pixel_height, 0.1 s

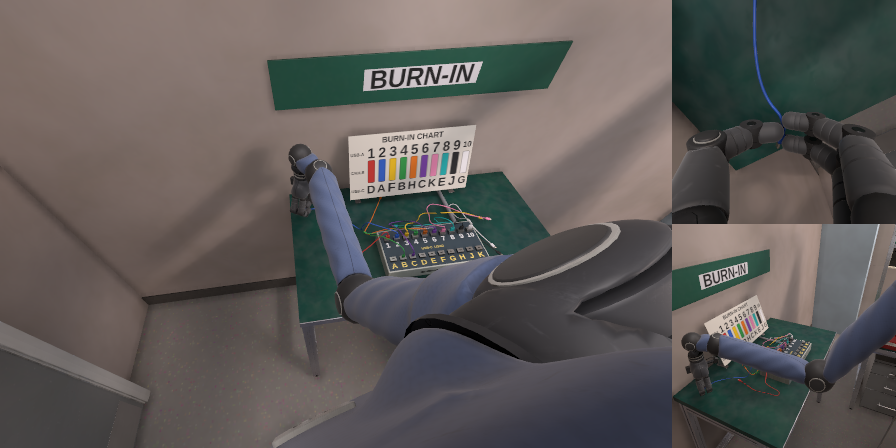R -119 893 813, -1 100 1, -41 0 -91, 0, tips 0 -12 158, 15 7 159, -15 9 159. Base. Head -35 50. Camera 952, 0 77 64, 100 0 0

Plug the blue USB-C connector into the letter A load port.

R307204086508458497500t500504498i500497498m500495498 B500500500 E501500
